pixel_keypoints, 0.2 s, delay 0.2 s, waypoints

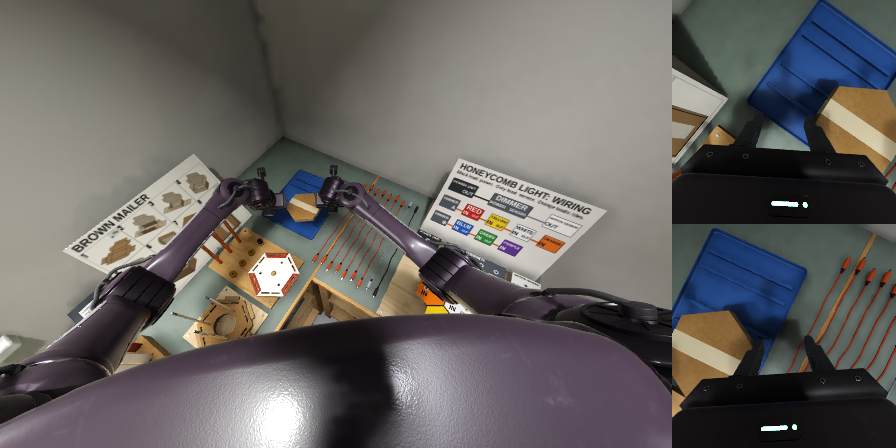R -14 -73 842, -2 10 100, 100 -4 2, 58. L -226 -63 837, -3 10 99, 100 -4 3, 59. Base. Head -8 58. Camera 788, 0 -52 -85

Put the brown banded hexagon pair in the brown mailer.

R502487399489494414515493414 L432494392455500408429500409 B500500500 E496498
